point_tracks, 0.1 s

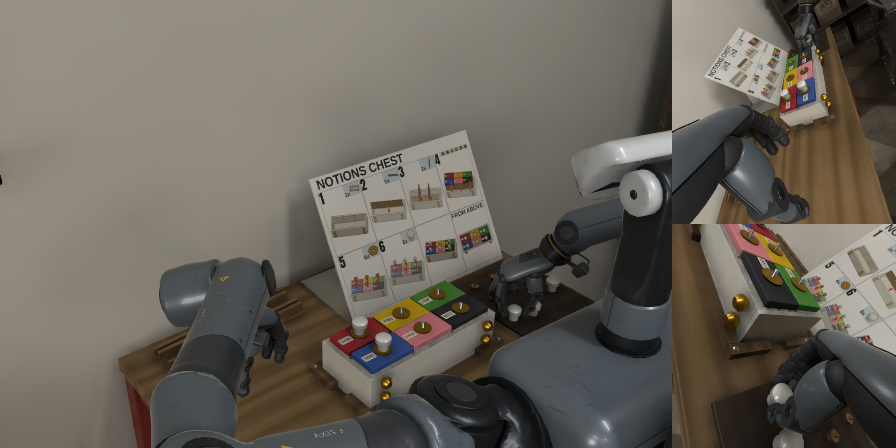R 352 168 1512, 0 87 50, -97 -11 19, 21, tips 16 26 124, 25 62 125, 6 63 125, -13 40 60. L -110 207 1096, 0 86 50, -43 45 -78, 66, tips 17 -6 124, 27 -88 125, 6 -88 125, -13 -40 67. Base. Camera 936, 0 -87 -50
0: (520.5, 256.6, 1.452)
1: (523.6, 309.3, 1.508)
2: (502.6, 306.5, 1.516)
3: (0.016, 0.026, 0.124)
4: (0.025, 0.062, 0.125)
5: (0.006, 0.063, 0.125)
6: (-0.013, 0.040, 0.060)
10: (253.4, 299.7, 1.035)
11: (242.0, 386.3, 1.063)
12: (272.7, 350.3, 1.129)
13: (0.017, -0.006, 0.124)
14: (0.027, -0.088, 0.125)
15: (0.006, -0.088, 0.125)
16: (-0.013, -0.040, 0.067)
base: (0.000, 0.000, 0.000)

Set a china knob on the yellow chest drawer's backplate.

0: (521.8, 246.1, 1.442)
1: (521.0, 299.0, 1.499)
2: (507.5, 297.2, 1.504)
3: (0.017, 0.034, 0.122)
4: (0.025, 0.057, 0.124)
5: (0.006, 0.060, 0.124)
6: (-0.013, 0.041, 0.058)
10: (253.3, 299.7, 1.035)
11: (241.8, 386.4, 1.062)
12: (272.6, 350.3, 1.129)
14: (0.028, -0.088, 0.125)
